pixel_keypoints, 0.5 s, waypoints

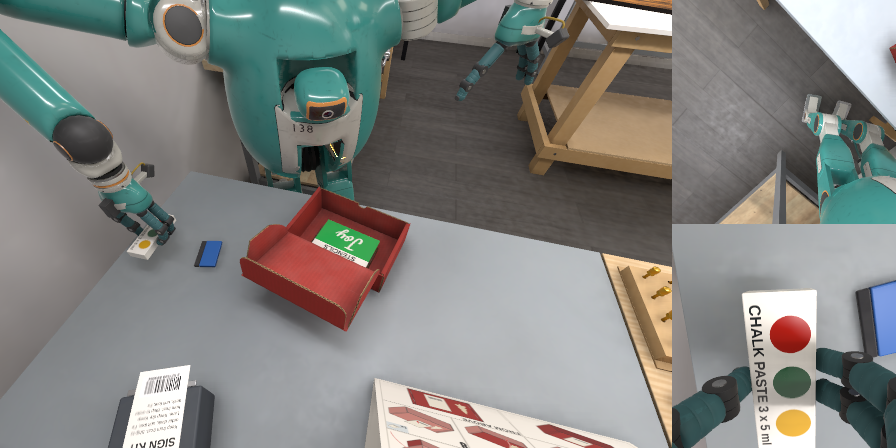R -395 20 656, -2 64 77, 98 17 -12, 35, tips 0 -27 145, 12 26 146, -12 25 146. L 322 -278 627, -2 62 78, -89 34 -30, 126, tips 0 88 137, 12 -88 138, -12 -87 138. Base. Camera 607, 2 -63 -78

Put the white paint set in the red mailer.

R334405325350478353369486351t500511497i500492498m500491498 L685196500t500500500i500499500m500500500 B500500500
